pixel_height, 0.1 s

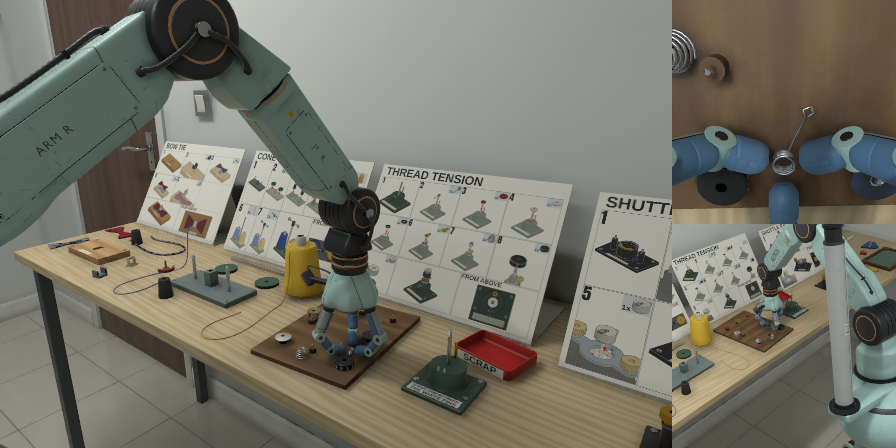R 16 444 746, 0 100 -1, 92 1 40, 21, tips 0 -19 133, 16 9 133, -16 9 133. Camera 459, -1 28 96, 100 2 0

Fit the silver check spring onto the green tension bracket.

R350353010500500500491t500505500i496498500m504498500
